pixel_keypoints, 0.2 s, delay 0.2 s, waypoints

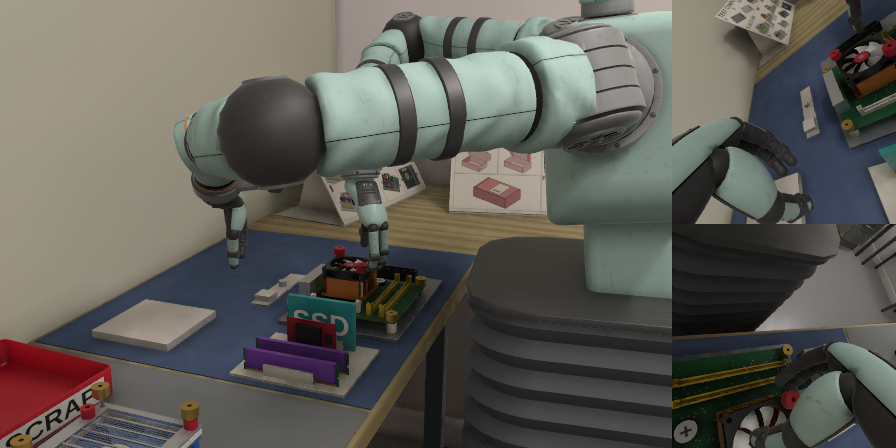R 51 43 1117, -7 81 58, 21 58 -79, 46, tips 12 11 105, 20 67 105, 5 71 105. L -139 43 1012, 1 96 28, 6 27 -96, 28, tips 13 -19 105, 20 -60 106, 6 -59 105. Base. Camera 449, 0 -96 -27

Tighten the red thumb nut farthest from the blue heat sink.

R524441500513523498523559501t500499500i500500500m500497500 L395418501398554498400536503t500501500i500500500m500500500 B500500500
